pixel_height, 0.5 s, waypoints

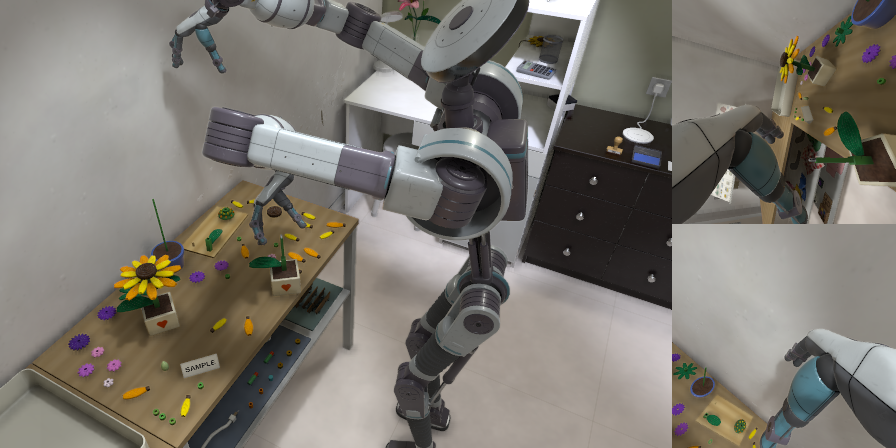R -394 638 1474, 0 100 0, -95 0 31, 119, tips 21 -14 152, 30 130 154, 6 130 155. L -160 1016 1181, 35 75 -56, 80 7 60, 118, tips 22 11 153, 30 -127 154, 6 -127 154. Base. Camera 1271, 0 64 77, 100 0 0

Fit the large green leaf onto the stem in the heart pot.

R198063633t500500500i500500500 L282228253504566496499t500500500i500500500m500500500 B500500500
